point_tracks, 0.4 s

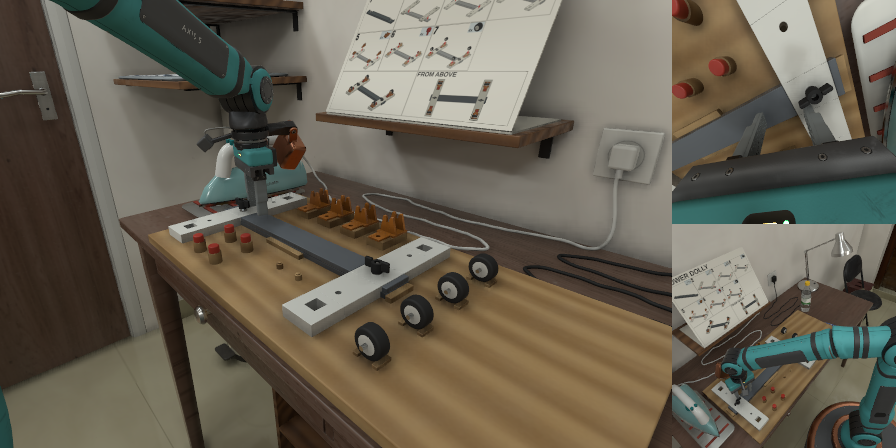R -162 -40 804, 2 92 38, -47 -33 82, 52. Camera 1084, -2 -92 -38
0: (250.4, 145.3, 0.758)
1: (262.1, 208.8, 0.775)
2: (251.3, 198.8, 0.834)

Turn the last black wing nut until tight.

0: (228.3, 147.4, 0.745)
1: (240.8, 212.0, 0.761)
2: (231.3, 201.7, 0.819)
